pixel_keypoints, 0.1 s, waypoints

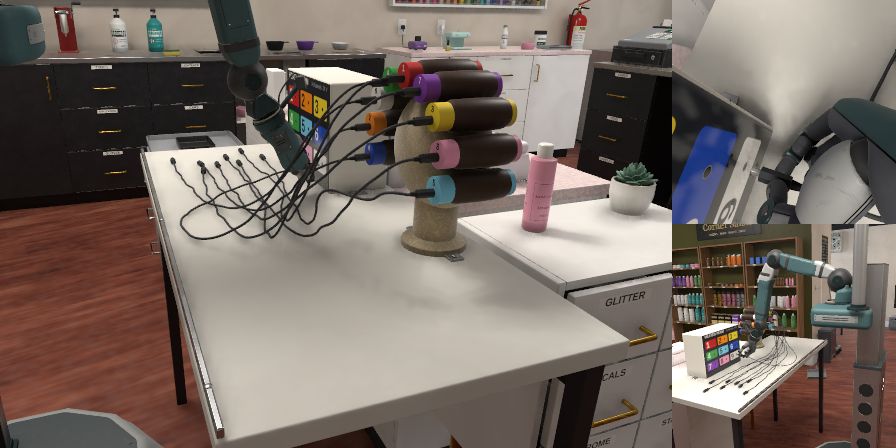R -58 -116 1194, 30 29 91, 28 89 -37, 2, tips 19 33 107, 19 55 110, 6 46 62. Camera 370, 2 -93 -36

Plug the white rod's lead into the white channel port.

R453382502472413501474422502t500511494i502485490m500500499
